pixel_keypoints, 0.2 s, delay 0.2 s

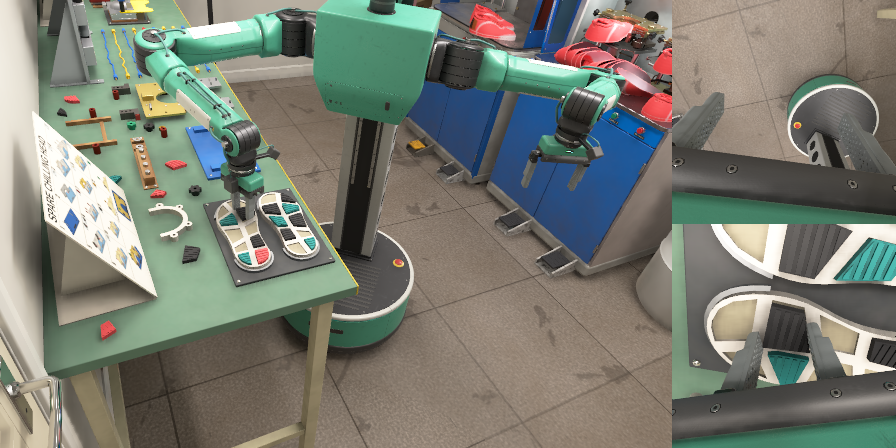R -240 -38 1267, -10 77 63, 74 48 -47, 43. L 529 -101 1222, -9 77 64, -100 -5 -8, 110. Base. Camera 1700, 9 -77 -63

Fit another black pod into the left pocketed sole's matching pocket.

R406423504401473501414487506 L729375500 B500500500
